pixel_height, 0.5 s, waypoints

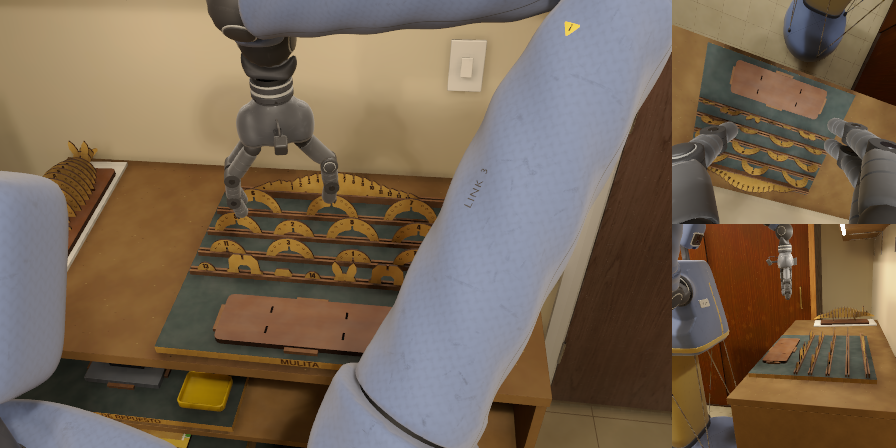R -107 612 789, -1 100 -1, -99 -1 -12, 118, tips 0 -73 177, 15 67 178, -15 67 178. Base. Camera 905, -2 65 76, 100 4 0

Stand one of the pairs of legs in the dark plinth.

R262224199498434504464t500516500i500478500m500478500 B500500500
